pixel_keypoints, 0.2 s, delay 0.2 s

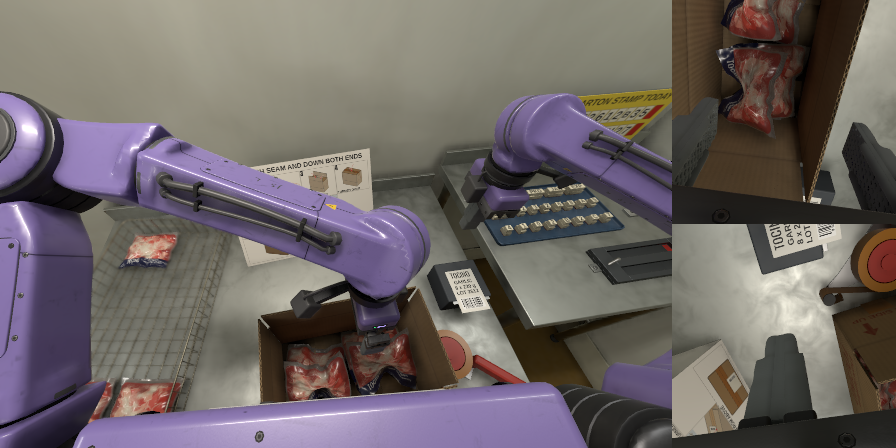R 263 -3 504, 0 59 81, 7 81 -59, 0. L 44 149 421, -1 60 80, -16 -79 59, 94. Base. Head -4 54. Camera 733, 0 -59 -81

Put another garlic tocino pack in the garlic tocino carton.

R662428502629490501632502501 L447525658453543611453627617 B500500500
